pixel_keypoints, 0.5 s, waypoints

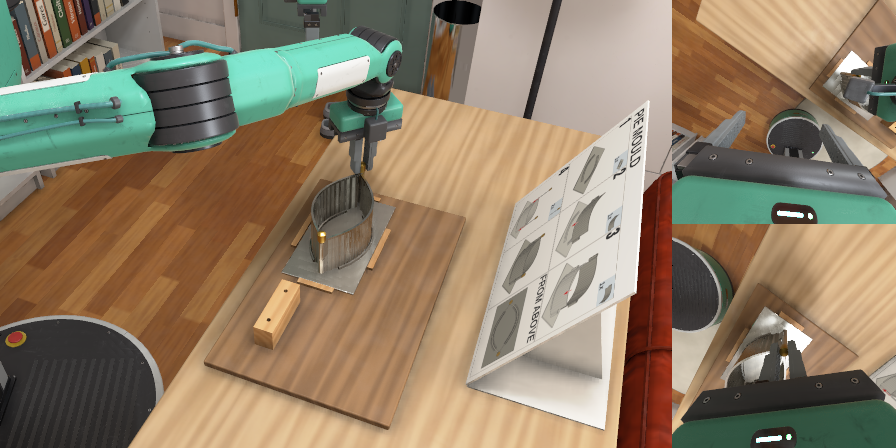R 44 -103 1187, -4 72 69, 91 -26 33, 13. L -43 -315 1203, -3 73 68, 6 68 -73, 110. Camera 1637, 3 -73 -68

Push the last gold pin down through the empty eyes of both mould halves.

R530319500510414497539402503 L474134500
